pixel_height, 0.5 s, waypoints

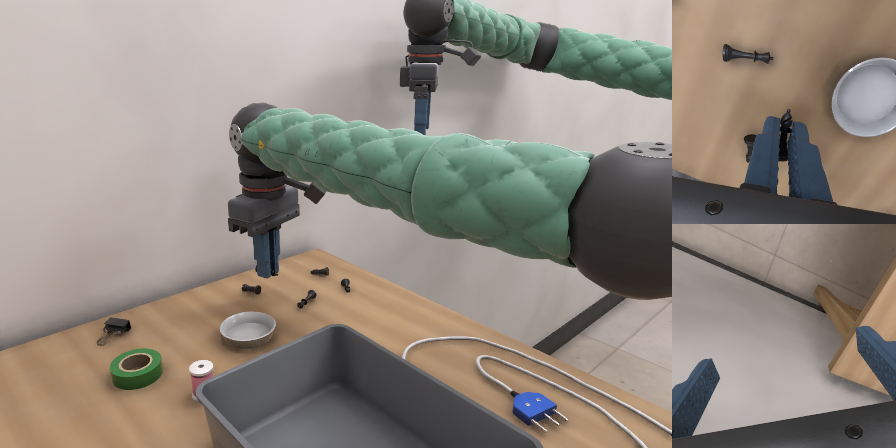R 166 168 1005, 0 100 0, -22 0 -98, 110. L -107 340 738, 0 100 0, -55 0 -84, 9. Camera 413, 0 34 94, 100 0 0

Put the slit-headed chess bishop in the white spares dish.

R421127244 L245303048500500500491
